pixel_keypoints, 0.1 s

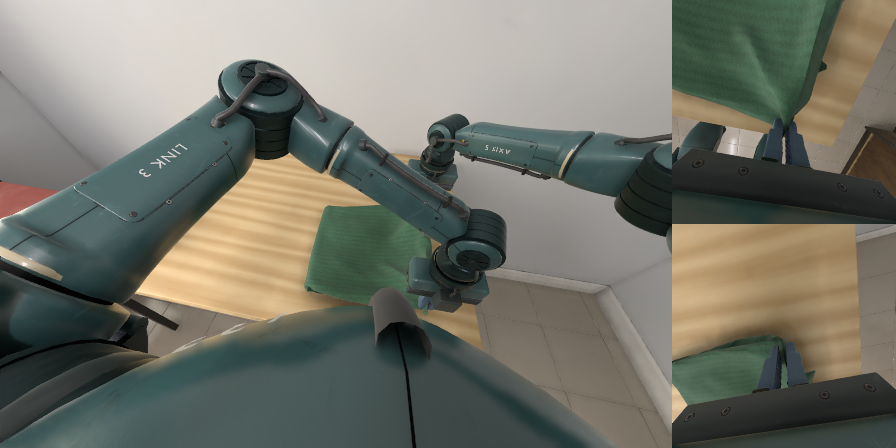R 229 -65 624, 2 56 83, 98 15 -12, 9. L 178 154 439, 2 64 77, 98 13 -14, 6. Base. Head 12 50. Camera 529, 0 -64 -77

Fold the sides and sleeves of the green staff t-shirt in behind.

R595414500577463499584465501 L612575496 B500500500 E499499
